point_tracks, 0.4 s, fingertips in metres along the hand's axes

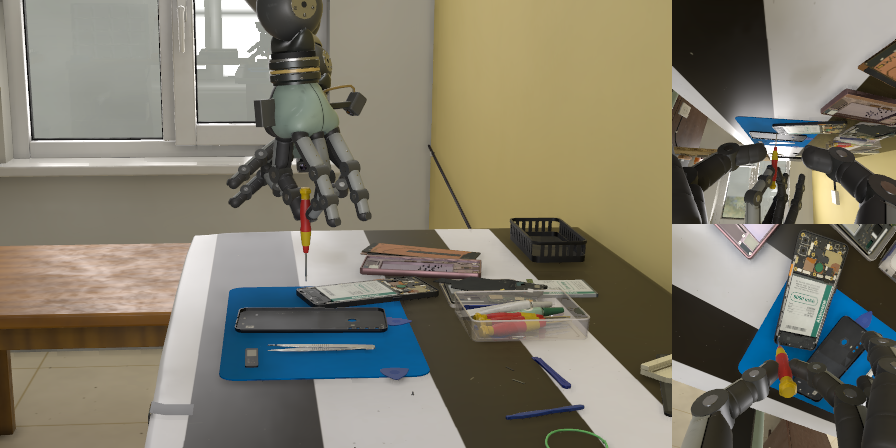R -36 -20 1175, 8 98 16, 64 8 -77, 5, tips 0 -12 144, 23 78 145, 0 11 146, -23 78 145. L -36 -36 1350, 4 84 -54, 100 -1 5, 29, tips 0 25 129, 23 -102 129, 0 -22 131, -23 -103 129. Base. Camera 1051, 0 -97 -22
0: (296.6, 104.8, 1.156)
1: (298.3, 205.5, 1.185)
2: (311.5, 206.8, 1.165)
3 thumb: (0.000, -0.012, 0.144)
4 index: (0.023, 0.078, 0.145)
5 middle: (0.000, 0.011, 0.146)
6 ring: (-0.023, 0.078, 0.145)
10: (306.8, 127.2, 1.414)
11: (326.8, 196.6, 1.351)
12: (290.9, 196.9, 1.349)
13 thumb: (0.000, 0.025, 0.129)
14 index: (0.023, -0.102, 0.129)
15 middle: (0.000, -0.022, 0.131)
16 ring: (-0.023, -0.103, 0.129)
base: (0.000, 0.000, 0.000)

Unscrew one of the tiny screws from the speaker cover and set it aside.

0: (296.5, 99.1, 1.155)
1: (299.6, 200.1, 1.182)
2: (309.9, 201.1, 1.166)
3 thumb: (0.000, 0.006, 0.135)
5 middle: (0.000, -0.018, 0.130)
10: (306.6, 127.0, 1.414)
11: (326.6, 196.5, 1.351)
12: (290.6, 196.8, 1.349)
15 middle: (0.000, -0.022, 0.130)
16 ring: (-0.023, -0.102, 0.130)
